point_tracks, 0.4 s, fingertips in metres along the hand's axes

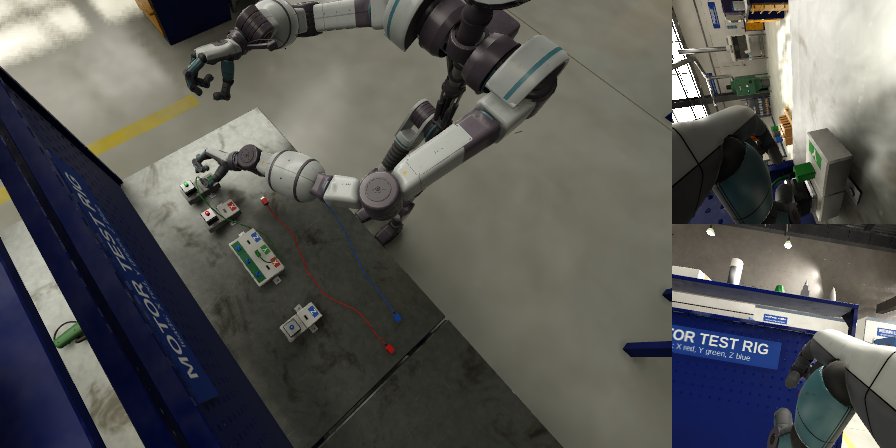R -357 -347 877, -31 90 31, -63 5 -78, 18, tips 24 31 134, 25 85 135, 9 54 93. L -494 -167 1144, -77 60 21, 54 79 -27, 18, tips 24 -31 133, 25 -85 135, 9 -55 92. Base. Camera 1969, 8 -38 -92
0: (213.9, 50.4, 0.840)
1: (211.9, 98.6, 0.892)
2: (199.0, 95.1, 0.862)
3 thumb: (0.024, 0.031, 0.134)
4 index: (0.025, 0.085, 0.135)
5 middle: (0.009, 0.054, 0.093)
10: (220.6, 154.9, 1.118)
11: (199.7, 180.5, 1.138)
12: (195.2, 172.5, 1.149)
13 thumb: (0.024, -0.031, 0.133)
14 index: (0.025, -0.085, 0.135)
15 middle: (0.009, -0.055, 0.092)
base: (0.000, 0.000, 0.000)

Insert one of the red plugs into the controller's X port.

0: (214.1, 50.3, 0.839)
1: (212.2, 98.6, 0.892)
2: (199.3, 95.1, 0.862)
3 thumb: (0.024, 0.032, 0.134)
5 middle: (0.009, 0.054, 0.092)
10: (239.4, 142.1, 1.087)
11: (218.3, 168.8, 1.111)
12: (213.0, 160.5, 1.119)
13 thumb: (0.023, -0.031, 0.133)
